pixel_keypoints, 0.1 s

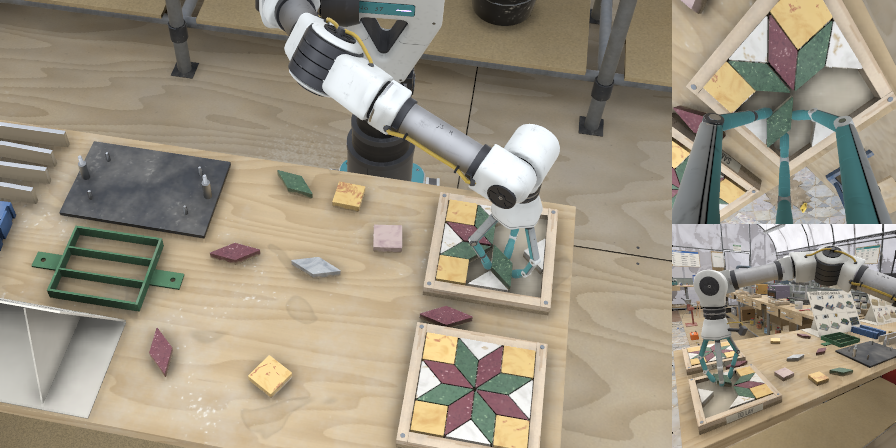R 304 69 1725, 0 61 79, 99 -10 7, 35, tips 0 -27 200, 16 10 200, -23 14 200. Base. Camera 1446, -1 -61 -79

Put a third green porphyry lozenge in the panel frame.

R674498503654560503676556503t500507498i496496498m505495498 B500500500
